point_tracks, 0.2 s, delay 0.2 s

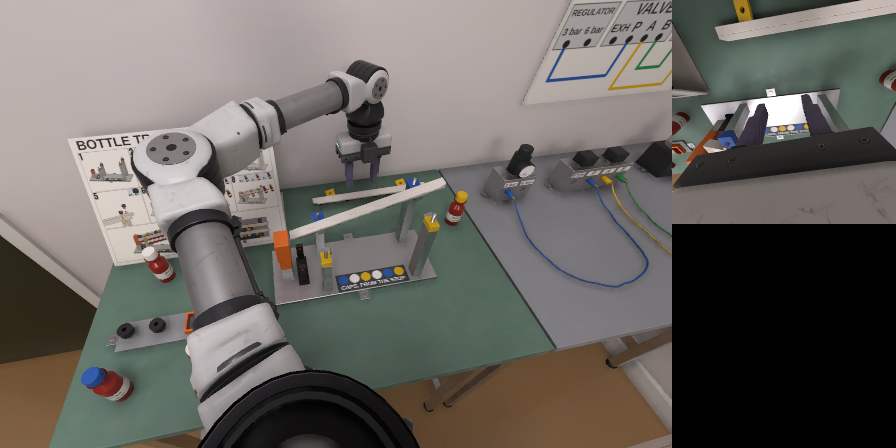R 60 -105 715, 2 69 72, 96 -23 19, 48. Base. Camera 625, 0 -66 -75
0: (362.7, 132.9, 0.628)
1: (346.9, 181.8, 0.708)
2: (373.7, 176.1, 0.721)
base: (0.000, 0.000, 0.000)

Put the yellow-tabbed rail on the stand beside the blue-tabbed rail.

0: (357.8, 139.1, 0.675)
1: (351.1, 189.4, 0.741)
2: (367.0, 174.5, 0.778)
